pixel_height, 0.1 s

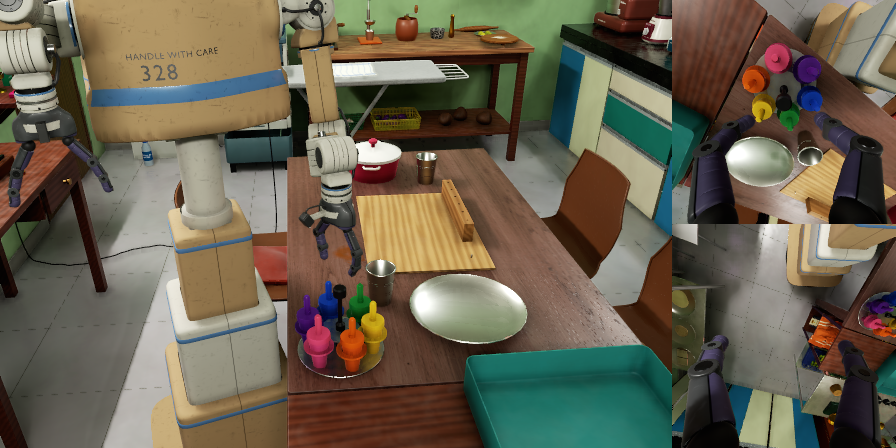R -477 420 908, 0 100 0, 94 0 35, 126, tips 0 -74 146, 0 74 147. L -10 648 1033, 0 100 0, -66 0 75, 70, tips 0 44 146, 0 -43 147. Base. Camera 882, -1 48 88, 100 2 0

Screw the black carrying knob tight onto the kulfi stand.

done
